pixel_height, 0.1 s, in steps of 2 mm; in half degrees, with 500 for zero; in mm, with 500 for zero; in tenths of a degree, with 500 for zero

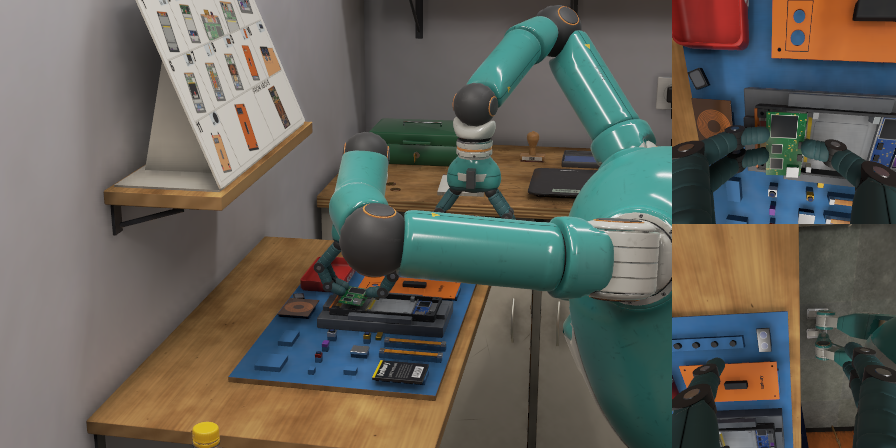R 222 616 1829, 0 100 -1, 97 0 -24, 126, tips 0 -75 146, 12 74 147, -12 74 147. L 17 658 1678, -9 100 2, 97 9 -24, 30, tips 0 25 129, 12 -22 131, -12 -22 130. Base. Camera 1602, -1 30 95, 100 2 0

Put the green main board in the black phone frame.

R472238493t500500500i500500500m500500500 L354295472500500500485t500497499i500501499m500501499 B500500500
